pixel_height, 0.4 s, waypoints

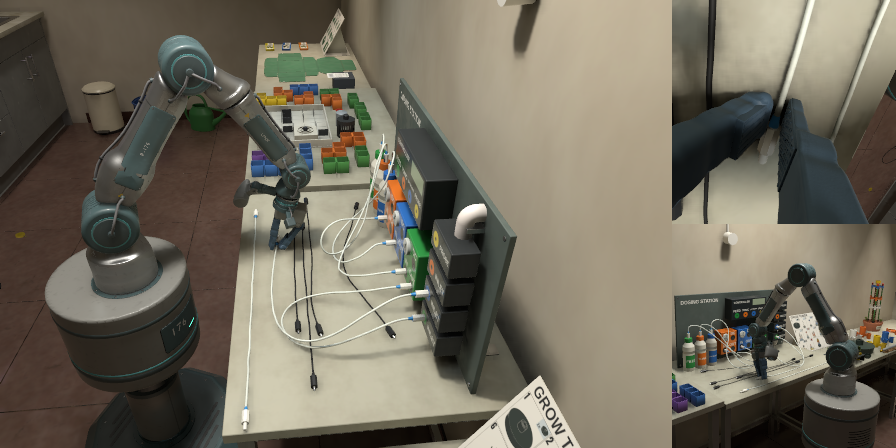R -172 837 1133, -27 96 0, -96 -27 0, 12. Base. Camera 849, 0 56 83, 100 -1 0

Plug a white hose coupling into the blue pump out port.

R273237036500500500495 B500500500
